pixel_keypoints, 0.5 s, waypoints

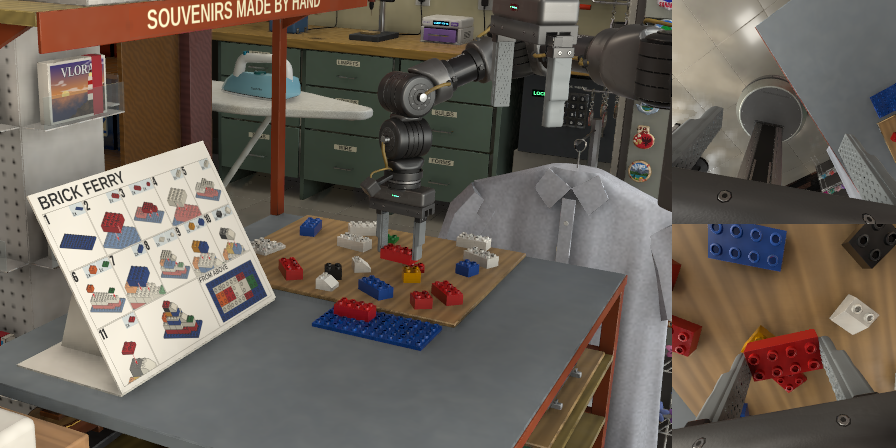R 117 46 1798, -3 95 30, -83 -19 53, 62. L 210 -132 1088, -3 95 30, -31 -29 91, 110. Base. Camera 639, 3 -95 -30

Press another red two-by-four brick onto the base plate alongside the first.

R522482398539591403501579397 L697158500 B500500500
